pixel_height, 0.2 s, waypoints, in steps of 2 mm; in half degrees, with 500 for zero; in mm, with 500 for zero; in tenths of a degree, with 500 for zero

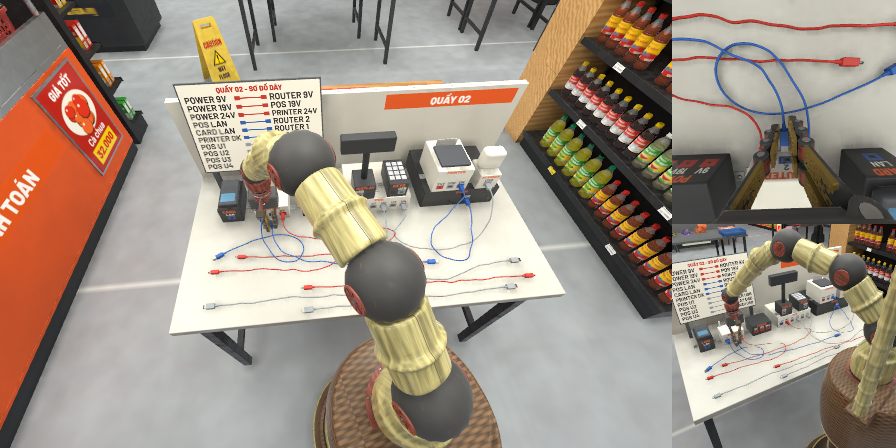R -234 881 622, 0 100 0, -99 0 -10, 14. Base. Camera 1734, 0 82 58, 100 0 0

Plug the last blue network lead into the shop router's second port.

R271221424500500500486 B501500500
